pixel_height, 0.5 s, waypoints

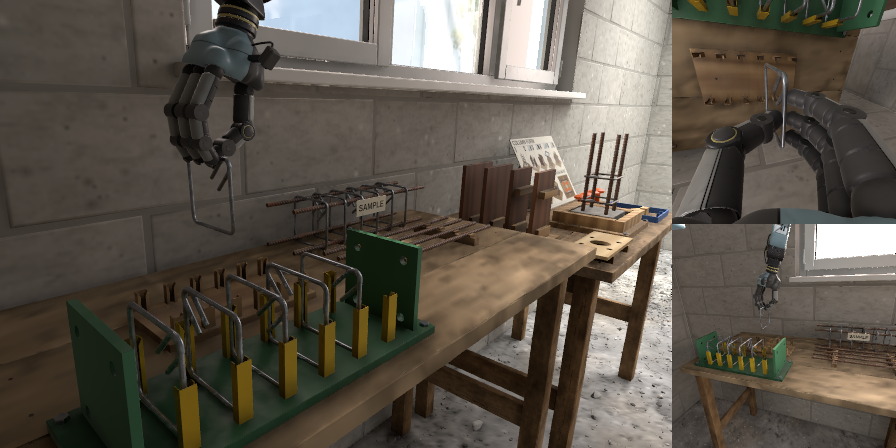R -187 71 688, -22 95 -21, -66 -30 -69, 1, tips 0 -13 176, 30 11 178, 0 11 178, -30 12 178. Camera 318, 0 25 97, 100 -2 0

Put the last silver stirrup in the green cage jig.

R230126282500440500499t500510495i500495498m500494498r500494498
